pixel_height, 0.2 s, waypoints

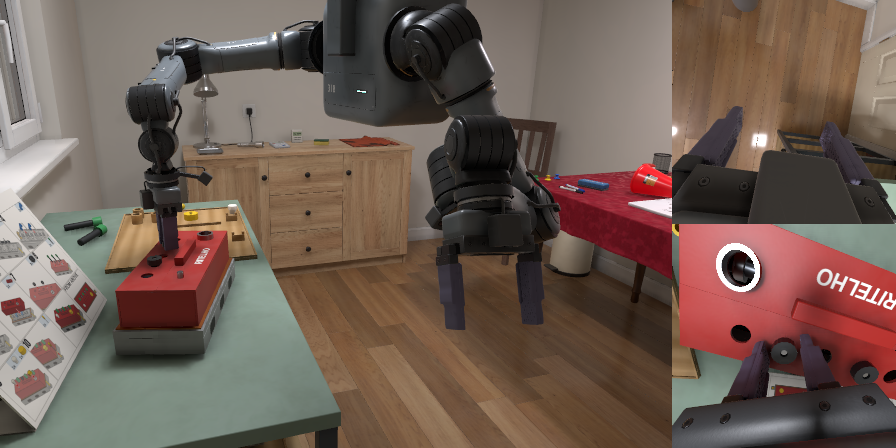R -357 370 1029, 0 100 0, 51 0 -86, 38. L 187 284 533, 5 90 -44, -95 -9 -29, 94. Base. Camera 511, 0 31 95, 100 -1 0

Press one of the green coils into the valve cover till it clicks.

R167231161500499500500 L493316227501499501500 B500501500
